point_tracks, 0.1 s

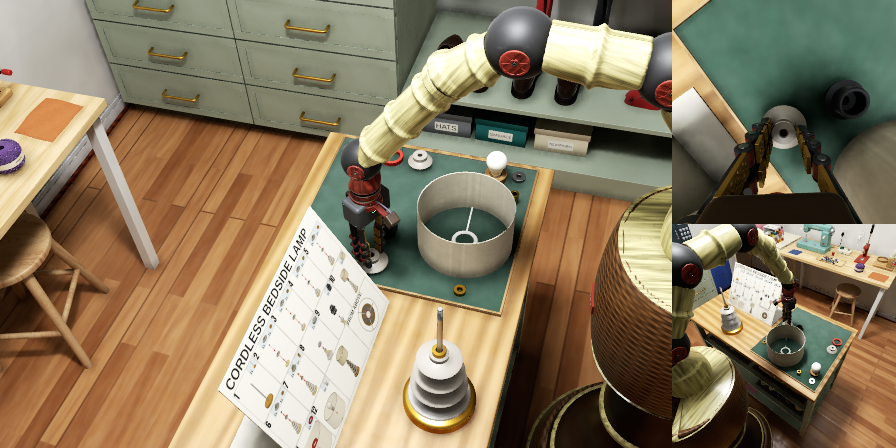R 77 58 1723, 10 66 74, 75 -54 38, 34. Base. Camera 1383, -9 -66 -75
0: (366.3, 212.8, 1.634)
1: (361.0, 256.6, 1.712)
2: (379.0, 242.9, 1.733)
base: (0.000, 0.000, 0.000)

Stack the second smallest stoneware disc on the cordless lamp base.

0: (366.0, 210.4, 1.629)
1: (362.4, 253.1, 1.709)
2: (377.0, 242.0, 1.726)
